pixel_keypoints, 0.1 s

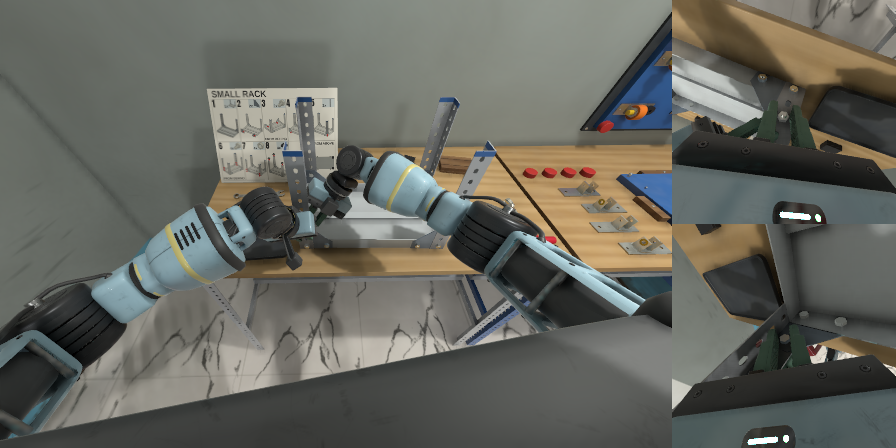R -76 4 657, -59 69 42, 80 40 46, 17. L -82 32 638, 20 25 95, -97 15 17, 19. Base. Head -10 49. Camera 577, 0 -66 -75

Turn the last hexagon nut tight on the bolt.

R498448497464493494479503501 L447502488457520492476516489 B500500500 E499500
